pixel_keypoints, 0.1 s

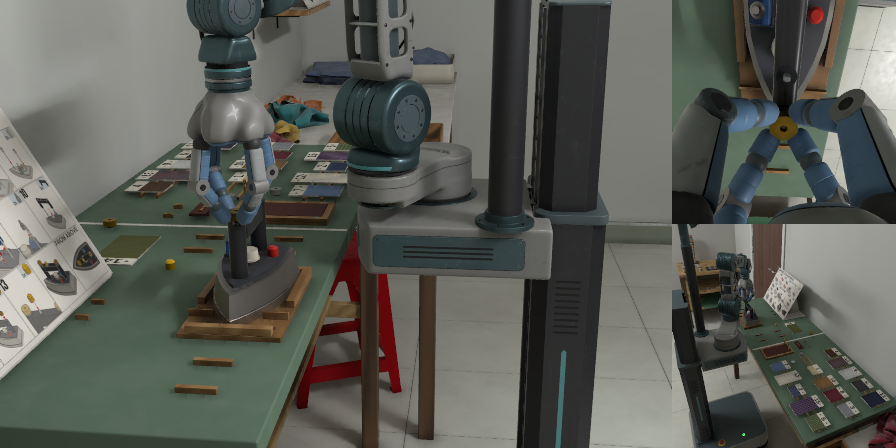R -133 -20 1172, 2 95 30, 65 22 -73, 19, tips 0 -19 157, 19 0 157, 0 18 158, -19 0 157. Base. Camera 493, -2 -95 -31

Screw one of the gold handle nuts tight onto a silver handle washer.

R394343500399471498401479503t500509496i485500493m500484492r514500493
